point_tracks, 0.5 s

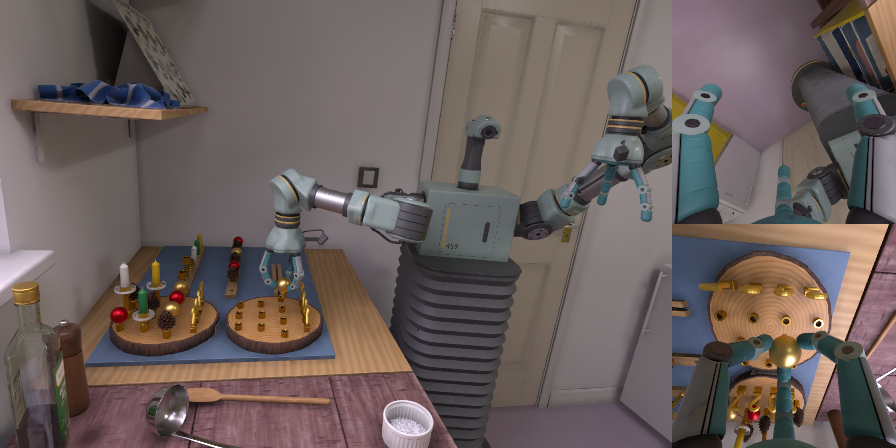R -128 146 1010, -8 96 27, -27 24 -93, 32, tips 0 -23 146, 22 12 145, -20 12 145. L 574 -40 880, -8 96 27, -100 -8 -1, 142, tips 0 82 147, 71 -41 147, -71 -41 147. Base. Camera 568, 8 -96 -27
0: (285.6, 236.1, 0.977)
1: (287.1, 278.6, 1.034)
2: (278.9, 286.5, 0.985)
3: (0.000, -0.023, 0.146)
4: (0.022, 0.012, 0.145)
5: (-0.020, 0.012, 0.145)
10: (617.5, 147.8, 0.847)
11: (565.2, 201.3, 0.879)
12: (639.9, 207.4, 0.881)
13: (0.000, 0.082, 0.147)
14: (0.071, -0.041, 0.147)
15: (-0.071, -0.041, 0.147)
base: (0.000, 0.000, 0.000)

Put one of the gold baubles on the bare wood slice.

0: (285.8, 246.5, 0.981)
1: (286.3, 289.5, 1.031)
2: (280.5, 295.5, 0.996)
3: (0.000, -0.005, 0.138)
4: (0.000, -0.001, 0.133)
5: (0.001, -0.001, 0.133)
10: (616.8, 147.6, 0.848)
11: (564.5, 201.0, 0.879)
12: (639.2, 207.1, 0.881)
